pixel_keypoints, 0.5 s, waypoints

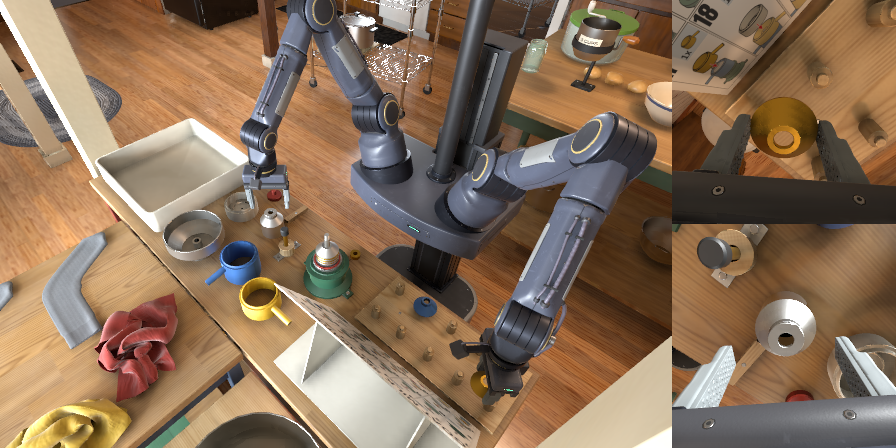R -185 -58 1133, 0 69 72, -100 0 0, 86. L 300 318 810, 0 69 72, 8 -72 69, 56. Base. Camera 1670, 0 -69 -72

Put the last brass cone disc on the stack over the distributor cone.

R428418500452468500415468500 L592574544581604536583648544 B500500500
